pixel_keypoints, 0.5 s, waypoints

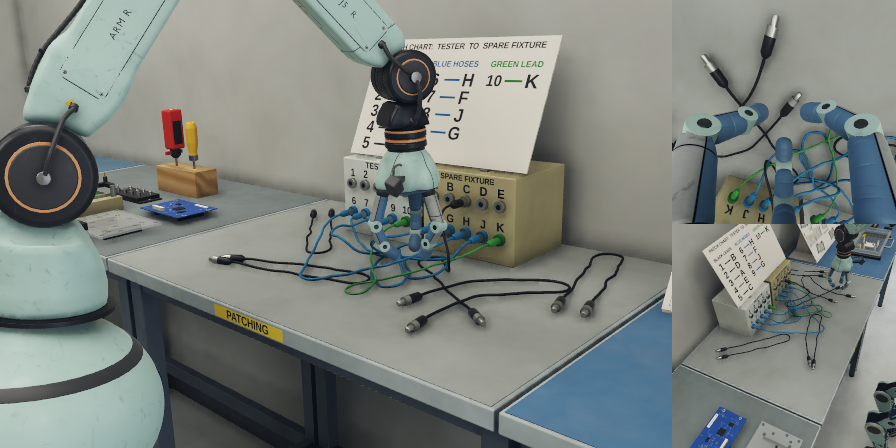R 111 35 1067, 7 96 27, -68 -15 71, 36, tips 0 -25 147, 23 13 147, -23 13 147. Base. Camera 415, -4 -96 -26

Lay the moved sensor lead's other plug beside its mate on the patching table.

R573432534588553530560540534i500500500m500500500 B500500500
